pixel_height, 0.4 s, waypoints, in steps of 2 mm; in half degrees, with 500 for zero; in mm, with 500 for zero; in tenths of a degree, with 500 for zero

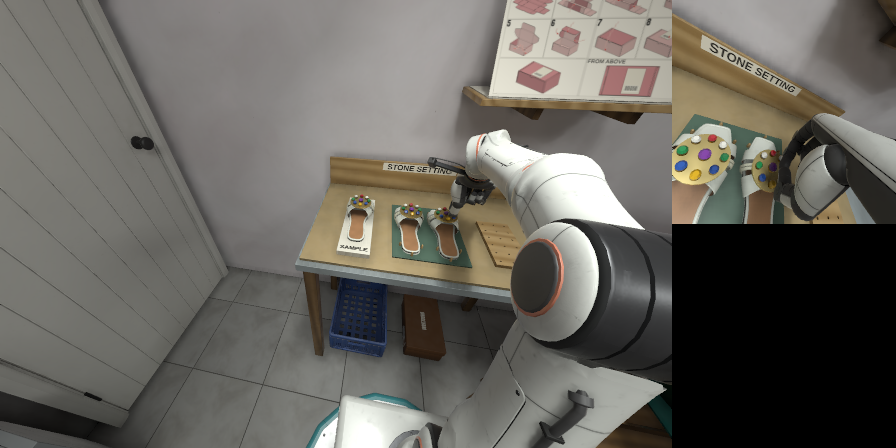R 394 454 607, 0 100 0, 55 0 84, 0, tips 24 58 154, 28 73 156, 9 64 89, -15 61 79, -31 59 72. Base. Camera 1364, 0 64 77, 100 0 0

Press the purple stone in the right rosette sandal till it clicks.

R446214446500500500500t502512494i501491495m500500501r501501500l501500500 B500500500
